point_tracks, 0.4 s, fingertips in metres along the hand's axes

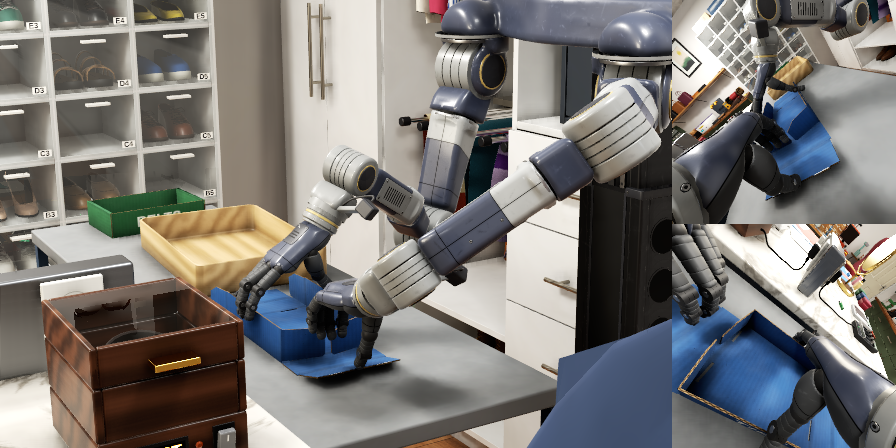R -63 137 1741, 4 97 26, -88 15 -45, 96, tips 13 -36 106, 21 127 108, 4 129 109, -13 126 109, -29 120 89. L 18 169 1587, -15 82 54, 45 55 -70, 51, tips 14 -10 125, 21 -76 125, 4 -76 125, -13 -77 122, -27 -79 109. Base. Camera 1466, -2 -97 -25
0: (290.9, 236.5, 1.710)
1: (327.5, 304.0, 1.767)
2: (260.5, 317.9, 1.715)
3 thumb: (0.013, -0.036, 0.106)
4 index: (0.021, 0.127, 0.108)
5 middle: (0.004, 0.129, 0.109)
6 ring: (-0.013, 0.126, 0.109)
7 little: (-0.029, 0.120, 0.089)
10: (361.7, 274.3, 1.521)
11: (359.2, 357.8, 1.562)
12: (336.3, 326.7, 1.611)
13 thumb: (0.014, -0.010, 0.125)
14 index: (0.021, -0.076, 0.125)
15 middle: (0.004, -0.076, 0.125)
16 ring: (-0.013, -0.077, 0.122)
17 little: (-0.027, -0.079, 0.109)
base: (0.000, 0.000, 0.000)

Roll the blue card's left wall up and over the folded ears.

0: (292.1, 240.8, 1.713)
1: (327.4, 308.8, 1.769)
2: (260.4, 321.6, 1.717)
3 thumb: (0.015, -0.031, 0.110)
4 index: (0.021, 0.127, 0.109)
6 ring: (-0.013, 0.125, 0.110)
10: (354.5, 256.9, 1.533)
11: (349.2, 336.0, 1.581)
12: (332.4, 312.9, 1.618)
13 thumb: (0.016, -0.029, 0.123)
15 middle: (0.004, -0.077, 0.125)
17 little: (-0.028, -0.079, 0.109)
